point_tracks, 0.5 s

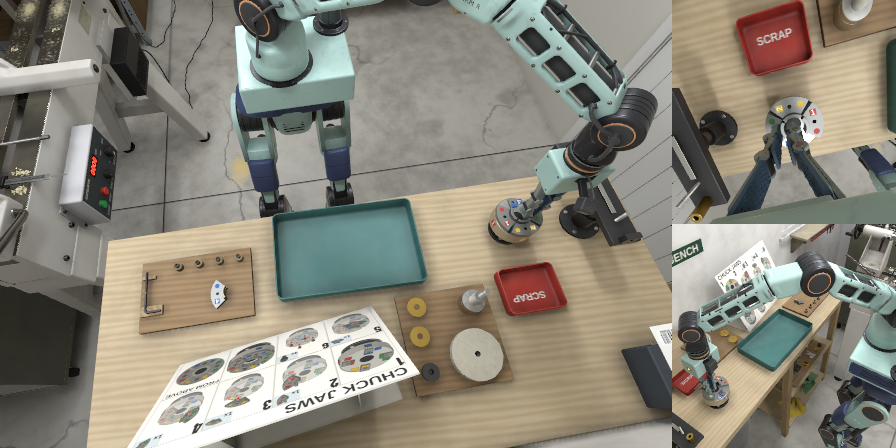R 420 -33 777, 3 42 91, -99 16 -5, 9. Base. Camera 809, -2 -41 -91
0: (561.8, 177.9, 0.668)
1: (537.9, 206.5, 0.777)
2: (524.9, 208.6, 0.776)
base: (0.000, 0.000, 0.000)

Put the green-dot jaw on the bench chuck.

0: (562.2, 178.3, 0.669)
1: (541.1, 206.2, 0.780)
2: (521.5, 209.4, 0.777)
